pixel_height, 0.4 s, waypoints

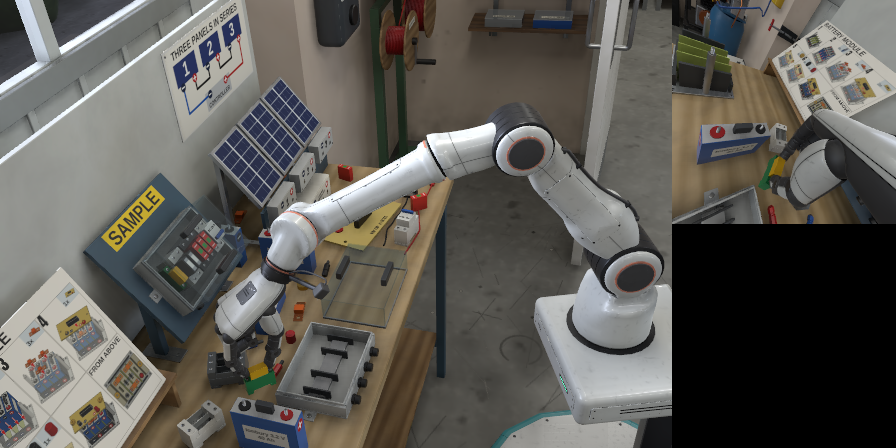R -245 983 927, -1 100 0, -90 -1 -44, 16, tips 21 41 176, 21 92 178, 9 64 89, -14 60 80, -31 60 72. Base. Camera 1102, -5 58 81, 100 9 0

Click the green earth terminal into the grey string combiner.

R279359127500550500485t503528492i504474491m500500500r500500500l501500500
